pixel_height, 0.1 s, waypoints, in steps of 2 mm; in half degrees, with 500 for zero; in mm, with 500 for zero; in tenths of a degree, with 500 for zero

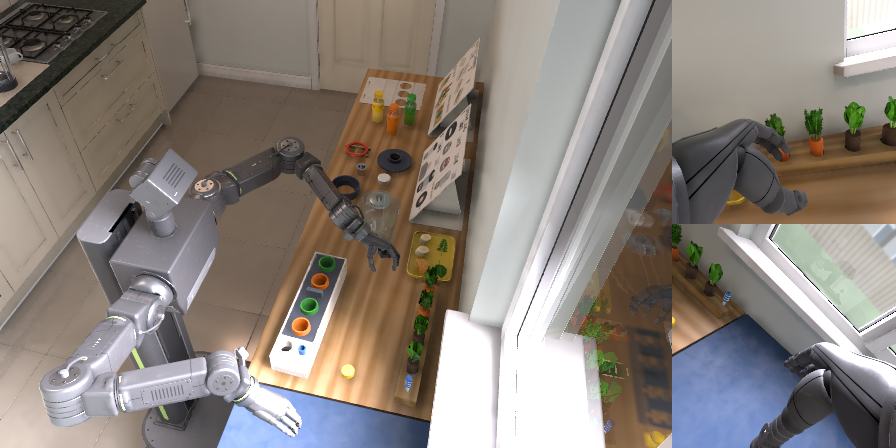R -138 1194 569, 0 100 0, 97 0 -24, 81, tips 13 -10 103, 18 89 104, 3 90 105, -11 90 102, -24 88 86. L 139 1296 1089, 14 85 -51, -99 15 -3, 47, tips 12 -9 104, 20 -69 105, 5 -69 105, -8 -34 56, -18 -33 50. Base. Camera 2306, 0 71 70, 100 0 0

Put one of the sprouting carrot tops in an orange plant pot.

R275416556 L401261505484471505501t500500500i500500500m500500500r500500500l501500500 B500499500
